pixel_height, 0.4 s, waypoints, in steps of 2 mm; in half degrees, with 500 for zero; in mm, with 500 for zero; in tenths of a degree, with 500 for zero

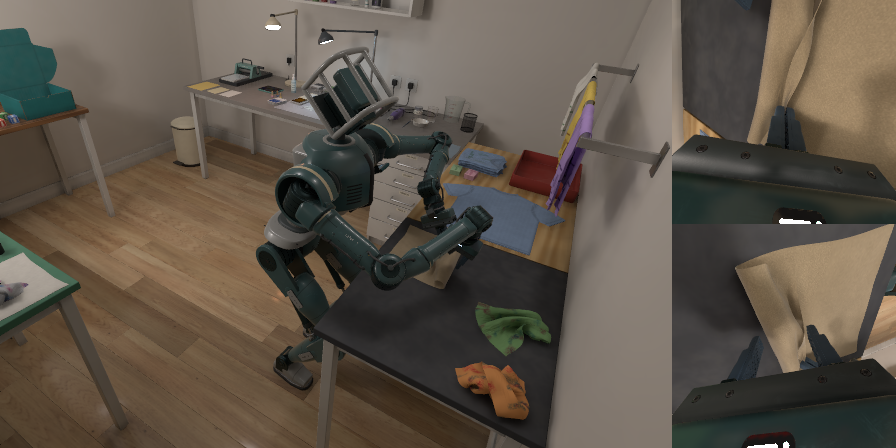R 411 774 965, -11 95 31, -83 -25 49, 62. L 442 810 1089, 38 80 -47, -70 58 41, 2. Base. Camera 1592, 4 57 82, 100 -6 0

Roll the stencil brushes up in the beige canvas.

R448258409500500500500 L445243392500500500515 B500500500
